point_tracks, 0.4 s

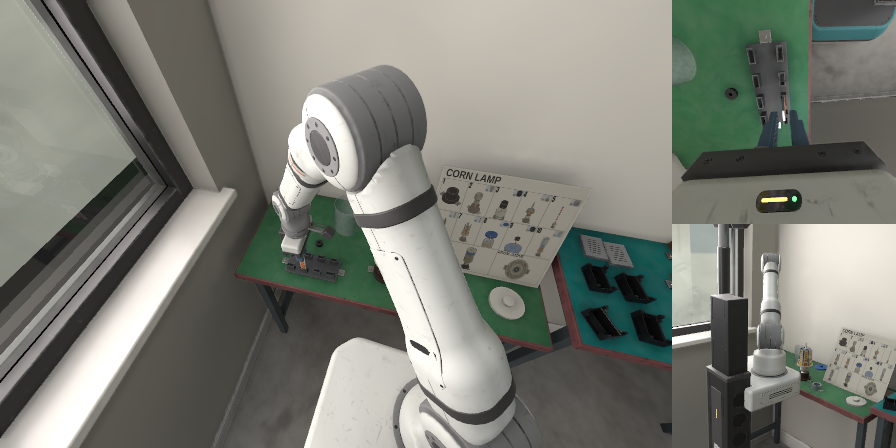R -99 86 797, 0 61 79, -23 77 -59, 16. Base. Camera 1547, 0 -60 -80
0: (295.8, 228.4, 0.702)
1: (302.3, 248.0, 0.808)
2: (298.5, 258.4, 0.787)
base: (0.000, 0.000, 0.000)

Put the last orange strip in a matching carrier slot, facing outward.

0: (296.6, 232.1, 0.716)
1: (302.8, 250.8, 0.822)
2: (299.1, 261.2, 0.801)
